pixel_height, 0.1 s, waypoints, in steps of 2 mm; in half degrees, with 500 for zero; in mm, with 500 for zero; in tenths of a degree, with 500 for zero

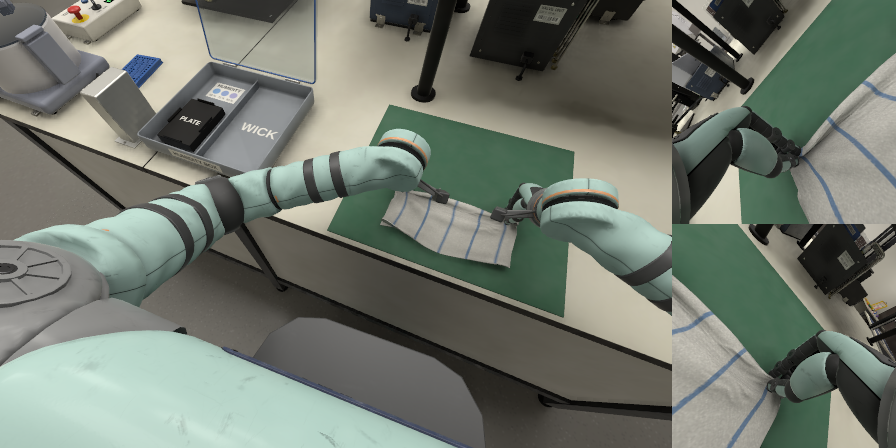R 326 512 292, 0 100 0, 37 0 93, 0, tips 14 30 105, 19 42 105, 4 41 104. L 129 513 372, 0 100 0, -37 0 -93, 0, tips 12 -33 104, 21 -38 104, 4 -40 105. Base. Camera 1389, -3 88 48, 100 3 0

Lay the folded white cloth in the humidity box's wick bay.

R511212442500500500500t502520492i497485493m500497498 L404183441500502499500t502482493i495509496m500506498 B500500500
